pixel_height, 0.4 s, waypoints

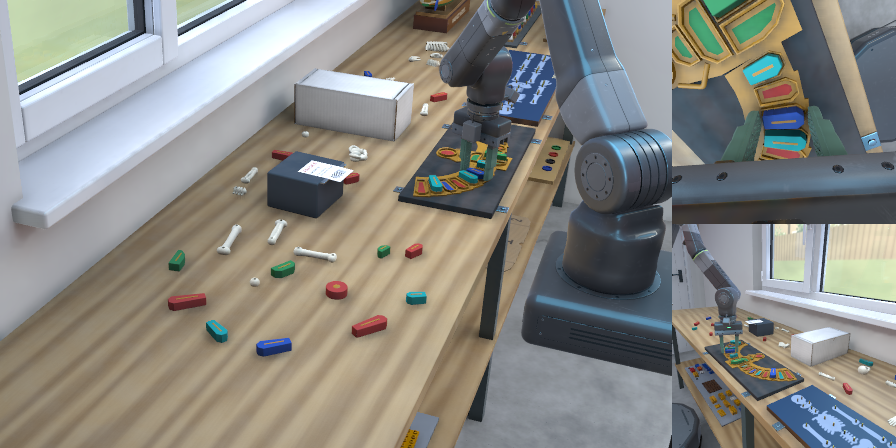R 317 798 1773, 0 100 0, 74 0 -68, 48. Base. Camera 833, 2 47 88, 100 -3 0

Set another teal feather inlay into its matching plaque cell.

R476163050500500500500 B500500500
